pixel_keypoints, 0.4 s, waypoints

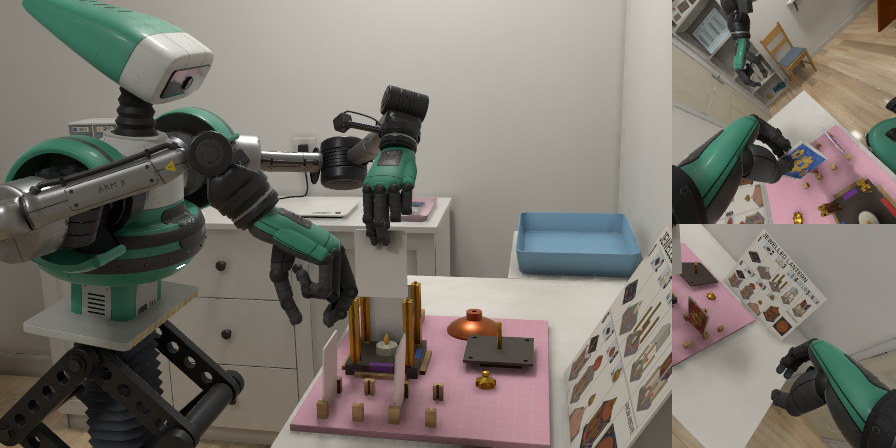R -27 104 936, 4 97 24, 100 -4 0, 24, tips 15 27 124, 23 66 125, 6 66 125, -10 40 66, -22 39 60. L 70 18 1237, 4 98 20, 32 -20 93, 0, tips 15 -39 124, 23 -54 125, 6 -52 125, -11 -42 57, -22 -41 52. Base. Camera 585, -4 -97 -24

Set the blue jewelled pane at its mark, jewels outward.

R471483500455632500496630500t500500500i501500500m500500500r500500500l500500500 L551399516554510515547513519t500493498i500503499m500504498r500500500l500500500 B500500500
